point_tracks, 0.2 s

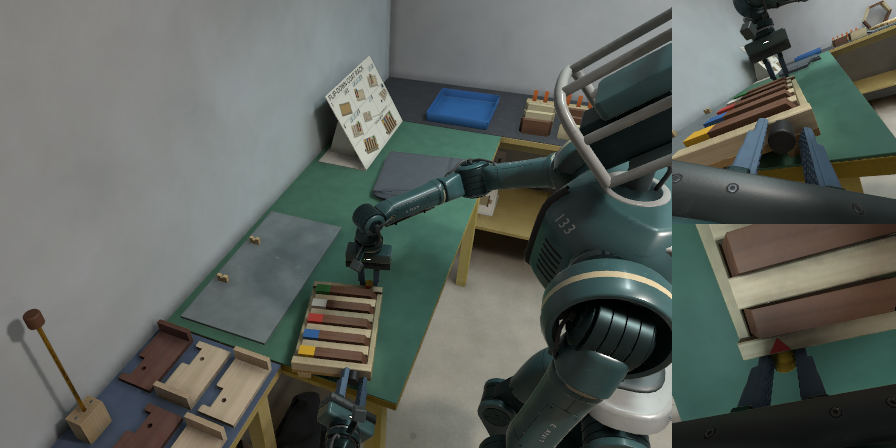R 86 156 1351, 4 80 60, -98 -7 16, 24. L 38 336 1129, 17 -60 78, 83 52 21, 35. Base. Camera 989, -3 -80 -60
0: (367.8, 247.5, 1.279)
1: (376.4, 284.0, 1.347)
2: (359.7, 282.5, 1.355)
10: (344.0, 427.9, 1.035)
11: (363.1, 383.6, 1.135)
12: (342.1, 372.0, 1.123)
base: (0.000, 0.000, 0.000)

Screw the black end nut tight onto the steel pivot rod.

0: (367.8, 247.3, 1.279)
1: (371.9, 283.5, 1.349)
2: (364.1, 282.8, 1.352)
10: (343.8, 427.7, 1.034)
11: (365.2, 380.2, 1.126)
12: (340.0, 375.3, 1.131)
